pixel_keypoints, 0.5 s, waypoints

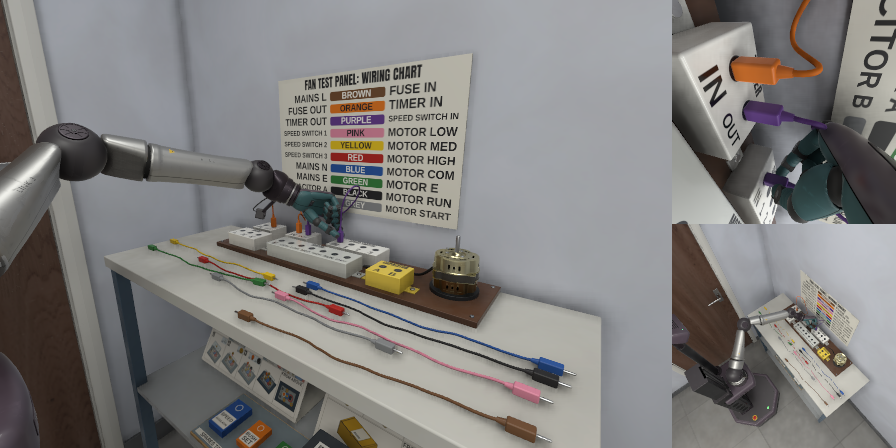R 3 23 840, 62 73 -30, 61 -20 77, 0, tips 13 37 124, 16 59 126, 6 45 64, -10 43 57, -22 42 52. Base. Camera 302, 0 -97 -25

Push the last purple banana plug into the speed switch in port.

R470439489494491482503487494t503489501i499508500m500498510r501498507l501497508 B500500500
